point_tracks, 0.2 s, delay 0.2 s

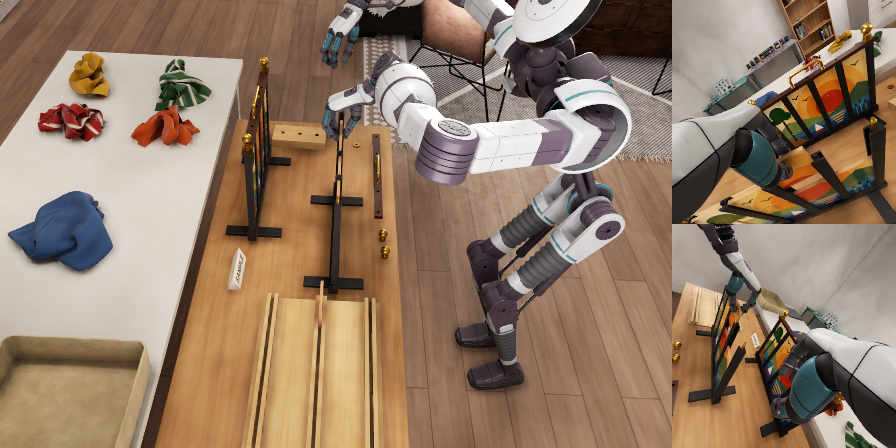R 10 -525 2085, -15 81 57, -64 36 -68, 41, tips 21 27 153, 30 88 155, 6 88 154. L 13 -266 1886, -10 73 68, 99 6 8, 3, tips 21 -45 153, 30 -67 155, 6 -69 154. Base. Camera 1453, 4 -74 -67
0: (344.0, 21.8, 2.017)
1: (344.0, 57.0, 2.105)
2: (332.0, 60.6, 2.064)
3: (0.021, 0.027, 0.153)
4: (0.030, 0.088, 0.155)
5: (0.006, 0.088, 0.154)
10: (344.0, 95.5, 1.805)
11: (343.4, 131.5, 1.887)
12: (335.6, 130.9, 1.885)
13: (0.021, -0.045, 0.153)
14: (0.030, -0.067, 0.155)
15: (0.006, -0.069, 0.154)
base: (0.000, 0.000, 0.000)

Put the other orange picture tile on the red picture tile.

0: (343.9, 21.7, 2.016)
1: (344.0, 56.9, 2.105)
2: (331.9, 60.5, 2.064)
5: (0.006, 0.088, 0.155)
10: (343.1, 109.6, 1.836)
11: (342.1, 144.4, 1.918)
12: (335.3, 143.9, 1.916)
13: (0.024, -0.061, 0.148)
14: (0.029, -0.054, 0.149)
15: (0.006, -0.063, 0.152)
